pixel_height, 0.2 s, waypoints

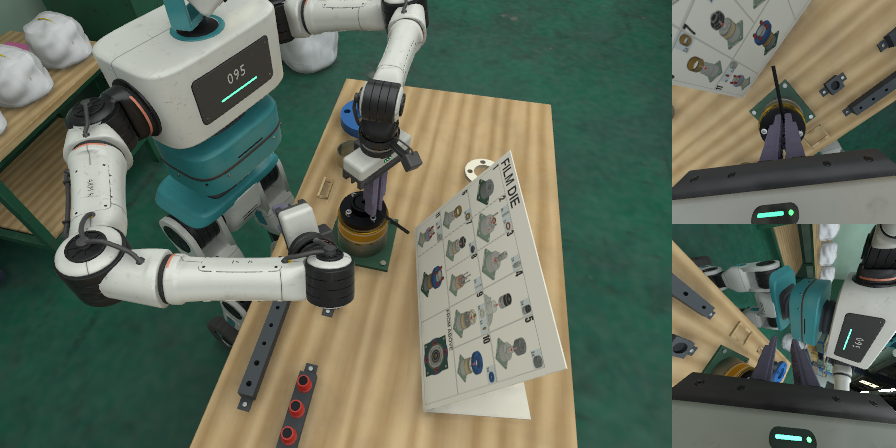R -112 591 474, -36 50 79, -21 -87 45, 26. L 60 661 556, 0 100 0, -73 0 -68, 5. Base. Camera 824, -2 79 61, 100 3 0

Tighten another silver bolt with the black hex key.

R282217232 L373206164499490499495 B500500500
